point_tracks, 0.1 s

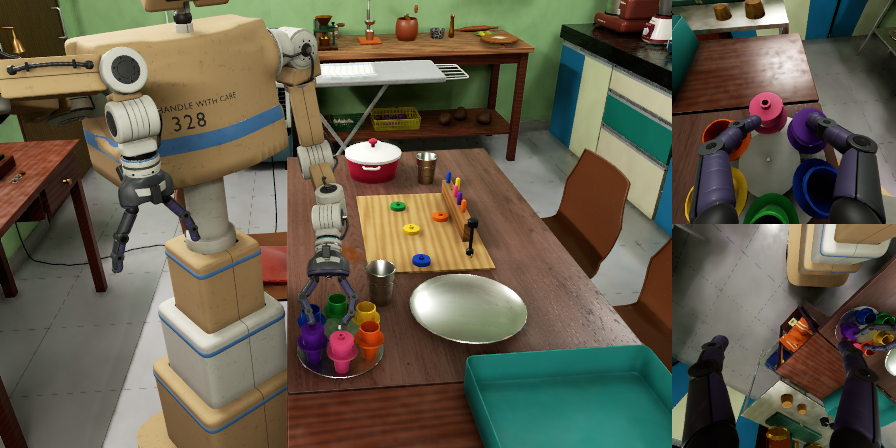R -311 43 1027, 2 88 48, 74 -34 59, 126, tips 0 -74 146, 0 74 147. L -15 201 1247, 1 91 -42, -100 1 0, 54, tips 0 36 146, 0 -35 146. Base. Camera 882, -2 -88 -48
0: (144.8, 185.4, 0.970)
1: (116.9, 263.5, 0.985)
2: (193.5, 233.3, 1.070)
3: (0.000, -0.074, 0.146)
4: (0.000, 0.074, 0.147)
10: (327.4, 264.6, 1.297)
11: (310.2, 317.9, 1.247)
12: (345.2, 317.4, 1.246)
13: (0.000, 0.036, 0.146)
14: (0.000, -0.035, 0.146)
base: (0.000, 0.000, 0.000)

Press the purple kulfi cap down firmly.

0: (144.4, 185.0, 0.970)
1: (116.5, 263.1, 0.985)
2: (193.1, 233.0, 1.071)
10: (327.4, 268.7, 1.304)
11: (310.4, 321.9, 1.255)
12: (345.2, 321.3, 1.254)
